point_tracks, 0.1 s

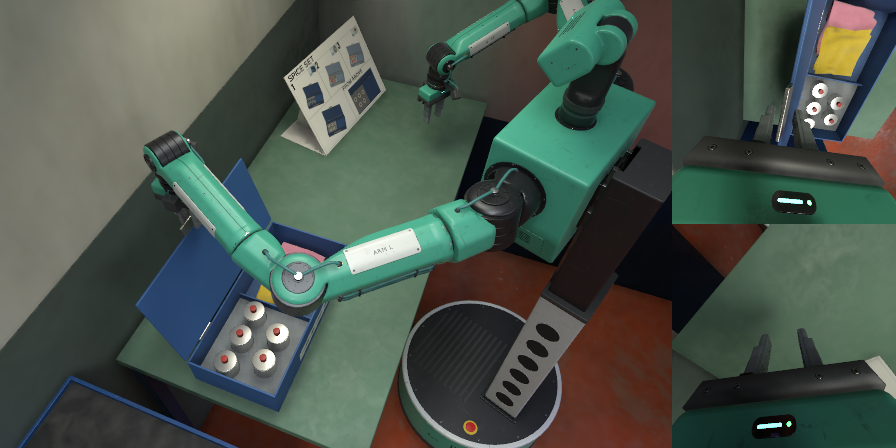R 305 -343 1692, 1 63 78, -79 48 -38, 38. L -330 -9 1213, 0 62 78, 93 28 -23, 26. Base. Camera 2135, -1 -62 -78
0: (436.6, 83.4, 1.598)
1: (437.8, 111.2, 1.703)
2: (424.6, 118.6, 1.681)
10: (177.3, 183.0, 1.120)
11: (198.4, 221.9, 1.208)
12: (180.9, 216.2, 1.219)
base: (0.000, 0.000, 0.000)

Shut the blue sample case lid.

0: (436.6, 83.4, 1.599)
1: (437.7, 111.2, 1.703)
2: (424.5, 118.6, 1.681)
10: (179.3, 183.3, 1.117)
11: (199.2, 221.9, 1.206)
12: (184.0, 216.9, 1.215)
